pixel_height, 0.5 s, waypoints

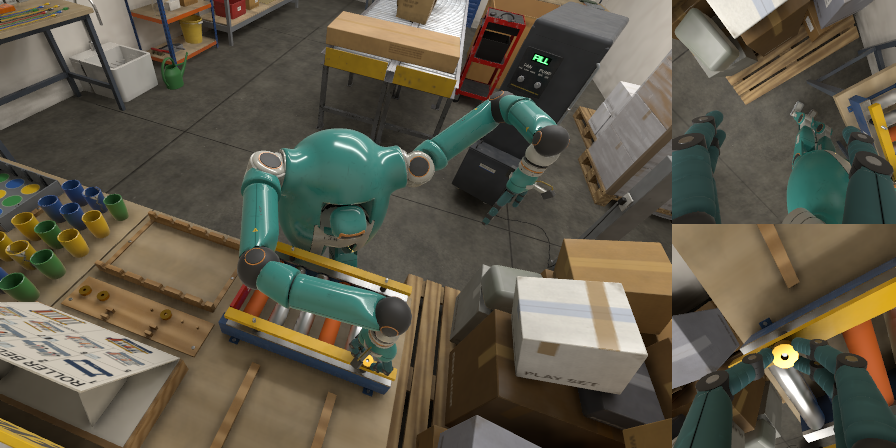R 177 784 276, 0 100 -1, -73 0 69, 18, tips 0 -19 145, 12 16 146, -12 17 146. L 556 592 650, 0 100 0, -78 0 -63, 126, tips 0 75 145, 12 -74 147, -12 -74 147. Base. Camera 930, 9 73 67, 99 -12 0

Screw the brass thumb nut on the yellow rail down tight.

R367359147499638499485t500516493i500487495m500487495 L499209337500500500500 B500500500
